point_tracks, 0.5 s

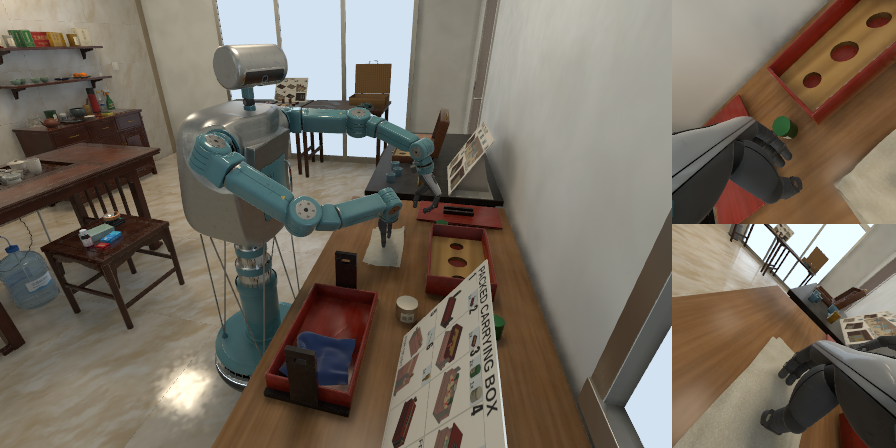R 177 54 1245, 3 88 47, 24 -46 85, 50, tips 15 14 124, 21 79 126, 4 79 126. L 323 -64 1314, -37 77 51, -90 -44 0, 26, tips 15 -26 124, 21 -68 125, 4 -68 125. Base. Camera 664, -3 -88 -47
0: (385.3, 208.1, 1.188)
1: (382.7, 243.0, 1.215)
2: (385.0, 233.3, 1.275)
3: (0.015, 0.014, 0.124)
4: (0.021, 0.079, 0.126)
5: (0.004, 0.079, 0.126)
10: (436.2, 180.0, 1.252)
11: (414.3, 203.7, 1.314)
12: (425.2, 208.9, 1.314)
13: (0.015, -0.026, 0.124)
14: (0.021, -0.068, 0.125)
15: (0.004, -0.068, 0.125)
base: (0.000, 0.000, 0.000)

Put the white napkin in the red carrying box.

0: (386.1, 212.6, 1.197)
1: (383.5, 247.2, 1.224)
2: (385.8, 237.3, 1.283)
3: (0.015, 0.014, 0.125)
4: (0.021, 0.080, 0.125)
10: (436.2, 180.0, 1.252)
11: (414.3, 203.7, 1.314)
12: (425.2, 209.0, 1.314)
13: (0.015, -0.027, 0.124)
